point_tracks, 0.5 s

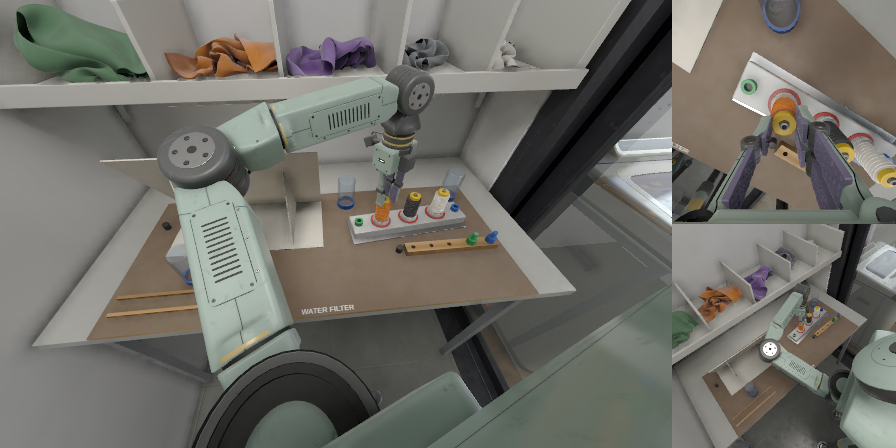R 129 -72 582, 0 68 73, 76 -48 45, 26. Base. Head -24 47. Camera 1308, 0 -68 -73
0: (393.3, 153.2, 0.495)
1: (378.6, 199.0, 0.572)
2: (390.2, 191.6, 0.593)
base: (0.000, 0.000, 0.000)
head: (-0.421, 0.821)

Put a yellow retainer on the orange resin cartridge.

0: (393.2, 153.2, 0.495)
1: (376.7, 200.2, 0.569)
2: (391.9, 190.5, 0.596)
